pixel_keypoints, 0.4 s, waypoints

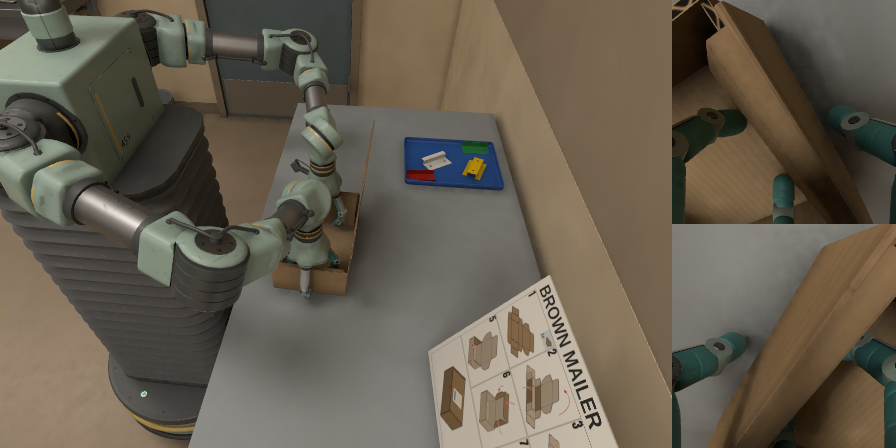R -58 127 970, -1 72 69, 14 -68 72, 64, tips 0 -40 147, 34 20 146, -34 20 147. L -31 -25 1107, 0 70 72, 15 -71 69, 66, tips 0 44 147, 33 -20 147, -34 -20 146. Base. Camera 802, 0 -70 -72

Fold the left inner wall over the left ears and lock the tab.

R472530507470608502477563507t500500500i501500501m495505501 L486432506490471502485501509t500501500i493505499m506504500 B500500500
